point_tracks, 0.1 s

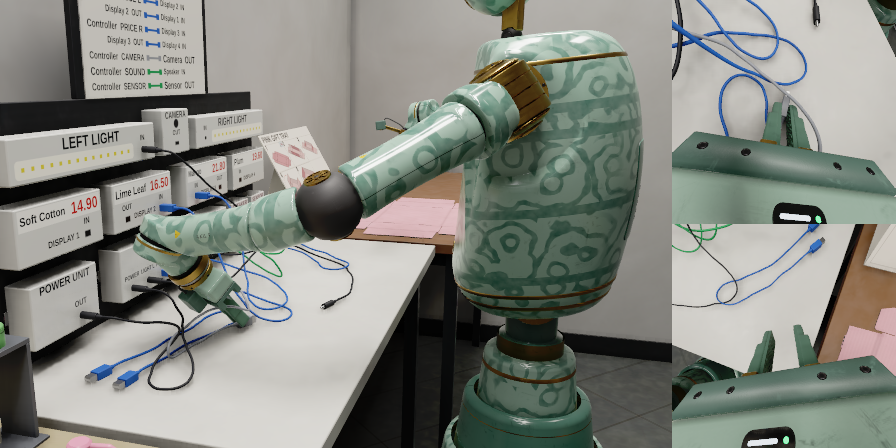R 115 -91 1651, -52 85 7, -24 -22 94, 28. L -169 160 1131, 46 65 60, 69 16 -71, 9. Base. Camera 425, 0 -98 -22
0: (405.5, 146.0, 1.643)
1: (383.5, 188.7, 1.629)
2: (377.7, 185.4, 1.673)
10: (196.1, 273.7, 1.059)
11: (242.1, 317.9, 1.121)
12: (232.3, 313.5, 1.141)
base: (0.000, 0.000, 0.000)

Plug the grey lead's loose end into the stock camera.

0: (405.7, 145.9, 1.642)
1: (383.6, 188.6, 1.628)
2: (377.8, 185.4, 1.673)
10: (195.8, 270.5, 1.057)
11: (240.3, 314.4, 1.122)
12: (233.5, 311.3, 1.136)
